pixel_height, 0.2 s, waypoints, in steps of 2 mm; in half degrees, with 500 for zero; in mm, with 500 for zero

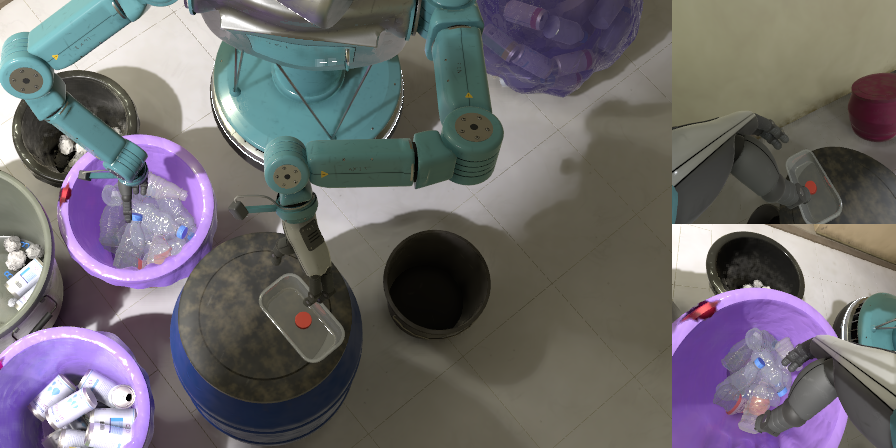R -342 2035 720, -5 85 -52, 10 52 85, 80, tips 15 -1 124, 21 94 125, 4 94 125. L 8 1534 418, -23 95 -19, -68 -2 73, 69, tips 15 -4 124, 24 -89 126, 6 -89 126. Camera 2366, 5 95 32, 100 -5 0

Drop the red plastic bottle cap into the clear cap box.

R130195182500500500501t500500501i500500500m500500500 L294277416500500500499t500500500i500500500m500500500
